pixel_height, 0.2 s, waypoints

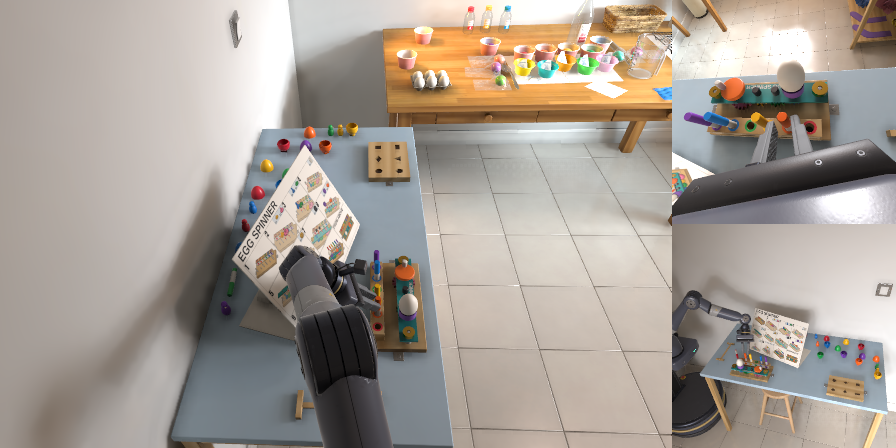R 43 860 623, 65 74 14, 23 -2 -97, 22. Base. Camera 957, -3 70 71, 100 5 0

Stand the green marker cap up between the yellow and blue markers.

R371299102502500502500 B500500500
